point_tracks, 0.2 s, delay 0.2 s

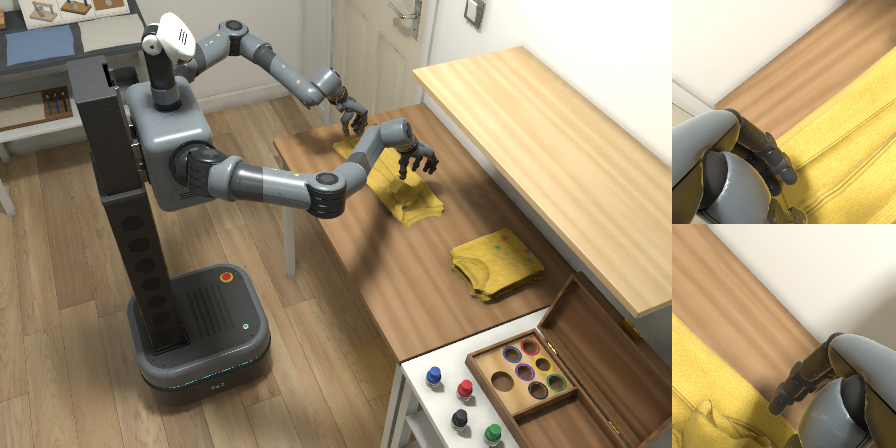R 234 -163 1831, -4 70 71, 81 -39 43, 48, tips 14 9 124, 25 58 125, 6 89 127, -16 90 123. L 54 -303 1966, -10 72 69, -88 26 -39, 21, tips 17 -28 124, 25 -65 125, 6 -66 125, -14 -66 121. Base. Camera 1300, 3 -69 -72
0: (417.4, 137.4, 1.745)
1: (403.4, 173.2, 1.816)
2: (420.5, 165.1, 1.845)
3: (0.014, 0.009, 0.124)
4: (0.025, 0.058, 0.125)
5: (0.006, 0.089, 0.127)
6: (-0.016, 0.090, 0.123)
10: (356.0, 98.2, 1.883)
11: (346.1, 131.1, 1.958)
12: (357.0, 128.7, 1.974)
13: (0.017, -0.028, 0.124)
14: (0.025, -0.065, 0.125)
15: (0.006, -0.066, 0.125)
16: (-0.014, -0.066, 0.121)
base: (0.000, 0.000, 0.000)

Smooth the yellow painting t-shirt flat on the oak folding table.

0: (417.3, 137.4, 1.745)
1: (401.8, 173.9, 1.813)
2: (422.0, 164.4, 1.848)
3: (0.014, 0.008, 0.123)
5: (0.006, 0.116, 0.124)
6: (-0.019, 0.116, 0.116)
10: (356.0, 98.2, 1.883)
11: (346.0, 131.1, 1.958)
12: (357.0, 128.7, 1.974)
15: (0.006, -0.066, 0.124)
